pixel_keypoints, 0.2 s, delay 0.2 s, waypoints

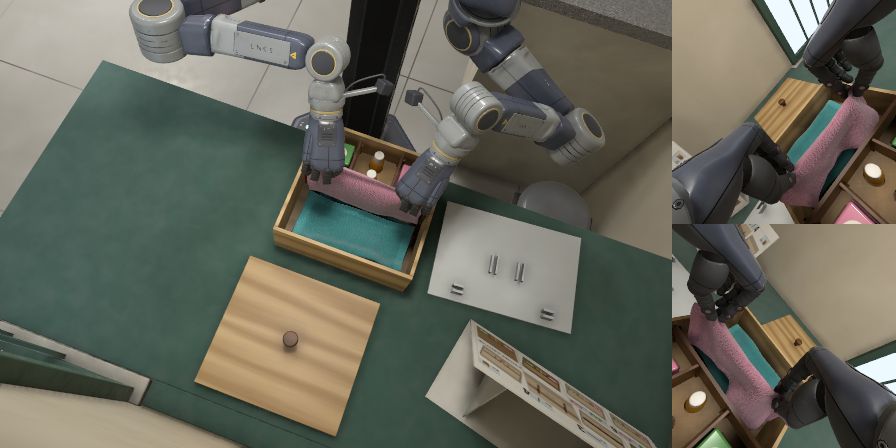R -11 -102 1060, -7 36 93, 1 93 -36, 1, tips 15 31 124, 20 47 124, 6 47 125, -13 47 122, -28 49 109. L 138 -49 1050, -7 35 93, 63 -71 31, 0, tips 15 -32 124, 20 -46 124, 4 -46 125, -13 -47 122, -28 -49 110. Base. Camera 1130, 7 -36 -93

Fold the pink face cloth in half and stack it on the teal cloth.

R502362511497403509497414511t503524492i500486494m500493496r500501500 L584404512574441510568452510t502476491i500513494m501506496r500500500l500499500 B500500500
